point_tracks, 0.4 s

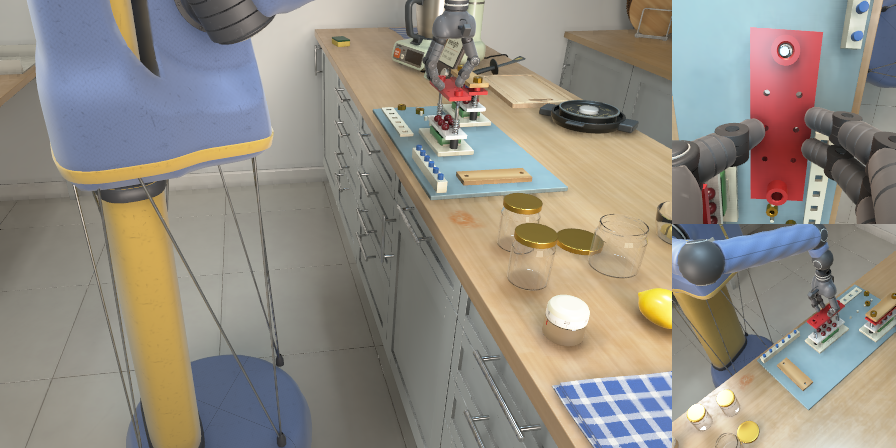R 301 -382 1527, 0 87 49, -99 8 -13, 33, tips 0 -28 177, 15 27 179, -15 27 179. Base. Camera 1518, 0 -87 -48
0: (452.8, 32.2, 1.469)
1: (458.1, 78.6, 1.530)
2: (438.8, 79.5, 1.523)
3: (0.000, -0.028, 0.177)
4: (0.015, 0.027, 0.179)
5: (-0.015, 0.027, 0.179)
base: (0.000, 0.000, 0.000)

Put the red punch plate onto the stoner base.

0: (452.8, 35.7, 1.473)
1: (455.5, 82.0, 1.534)
2: (441.5, 82.6, 1.529)
3: (0.000, -0.007, 0.169)
4: (0.015, 0.010, 0.173)
5: (-0.015, 0.010, 0.173)
